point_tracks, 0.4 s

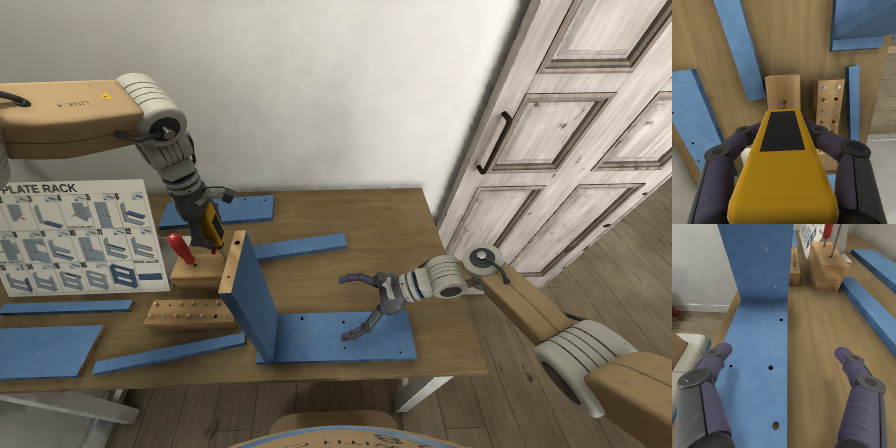R 21 192 637, -85 37 39, -3 -75 66, 122, tips 0 -69 146, 0 69 146. L -281 26 622, 1 67 75, 1 75 -67, 35, tips 0 26 145, 0 -26 146. Base. Camera 674, 0 -66 -75
0: (391.7, 291.2, 0.590)
1: (345.6, 336.1, 0.590)
2: (342.7, 278.2, 0.683)
3: (0.000, -0.069, 0.146)
4: (0.000, 0.069, 0.146)
10: (190.6, 195.5, 0.532)
11: (208.3, 244.0, 0.603)
12: (215.3, 225.5, 0.640)
13: (0.000, 0.026, 0.145)
14: (0.000, -0.026, 0.146)
base: (0.000, 0.000, 0.000)

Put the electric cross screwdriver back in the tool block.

0: (392.2, 291.3, 0.590)
1: (346.0, 336.1, 0.590)
2: (343.1, 278.1, 0.683)
3: (0.000, -0.070, 0.146)
10: (198.1, 209.1, 0.559)
11: (215.1, 251.3, 0.636)
12: (219.8, 238.0, 0.662)
13: (0.000, -0.012, 0.126)
14: (0.000, 0.026, 0.114)
